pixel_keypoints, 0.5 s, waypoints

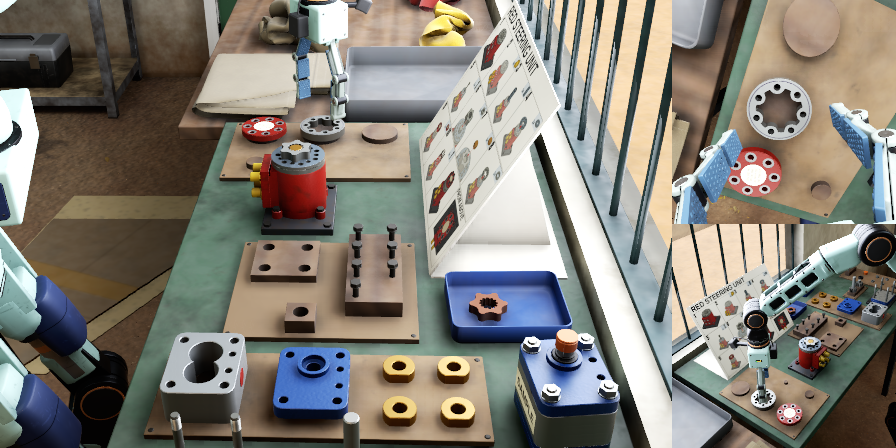R -28 -221 1520, 1 85 53, 56 44 -71, 100. Base. Camera 1527, -2 -85 -53

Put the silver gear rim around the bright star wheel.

R483228508468306508504341509 B500500500
